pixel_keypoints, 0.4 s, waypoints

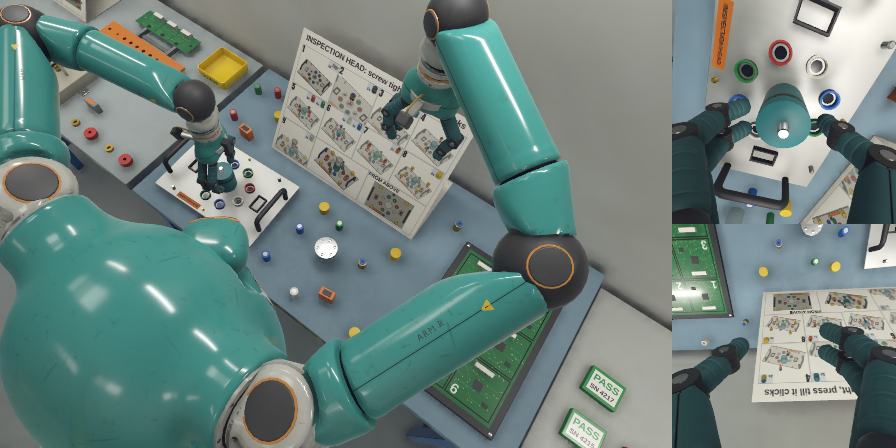R 135 -140 708, -2 43 90, -81 -54 24, 66, tips 0 -42 146, 12 41 147, -12 41 146. L -257 -117 965, -3 43 90, 31 -85 42, 62, tips 0 40 145, 12 -39 146, -12 -39 146. Base. Camera 897, 2 -43 -90

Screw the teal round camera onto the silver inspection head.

R596296500600391501559355500t500500500i500500500m500500500 L373374500379407493393436506t500488500i500512500m500512500
